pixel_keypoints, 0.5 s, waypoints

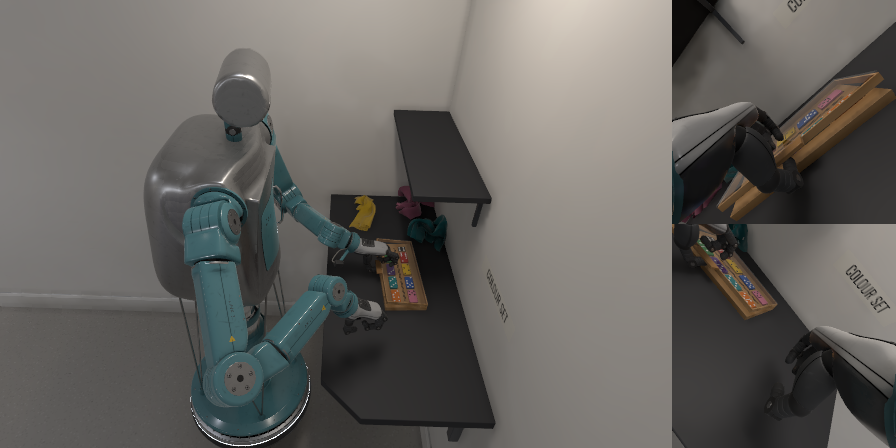R 74 282 1087, -3 79 61, 97 -12 20, 23, tips 16 21 106, 16 73 108, 6 44 74. L 159 145 1336, 40 72 57, -92 33 23, 19, tips 17 -23 106, 17 -70 108, 6 -44 74. Base. Camera 961, 3 -79 -61

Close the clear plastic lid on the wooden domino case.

R530612500518660499536656501t500500500i500500500m500500500 L535530504543570503551566505t500500500i500500500m499501501 B500500500
